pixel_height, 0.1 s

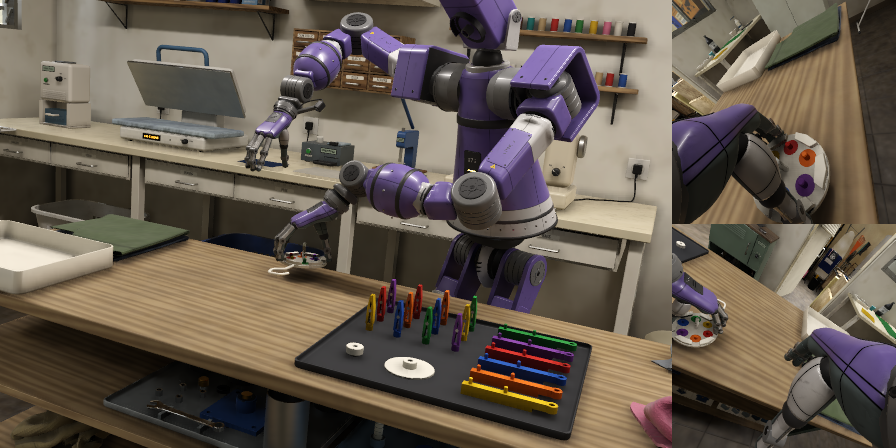R -144 267 1832, 0 100 0, -55 0 -83, 96, tips 15 -12 123, 21 106 124, 4 106 125, -13 107 122. L -38 442 1611, -2 100 0, 99 2 14, 96, tips 15 13 122, 21 -105 125, 4 -104 126, -12 -100 122. Base. Camera 489, 2 22 98, 100 -9 0

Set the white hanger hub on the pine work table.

R271164222 L299258051502483500492t500487503i499504501m500505501r501502500 B500500500
